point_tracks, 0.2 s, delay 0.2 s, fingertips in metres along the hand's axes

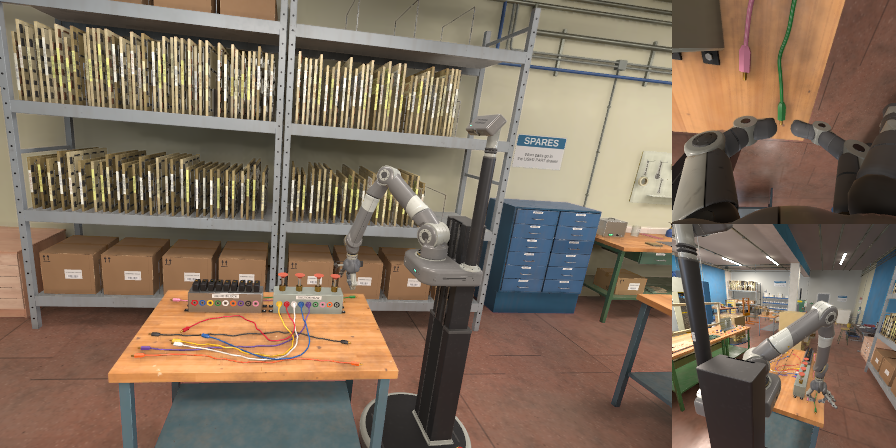R 83 355 2112, -4 95 30, -21 -30 93, 16, tips 0 -21 158, 30 124 157, 0 19 160, -30 123 159. Base. Camera 925, 8 -97 -24
0: (350.6, 266.1, 2.076)
1: (350.3, 286.9, 2.095)
2: (348.7, 284.0, 2.129)
3 thumb: (0.000, -0.021, 0.158)
4 index: (0.030, 0.124, 0.157)
5 middle: (0.000, 0.019, 0.160)
6 ring: (-0.030, 0.123, 0.159)
base: (0.000, 0.000, 0.000)

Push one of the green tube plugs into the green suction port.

0: (347.9, 275.9, 2.088)
1: (347.9, 296.5, 2.108)
2: (345.7, 293.5, 2.141)
6 ring: (-0.030, 0.125, 0.157)
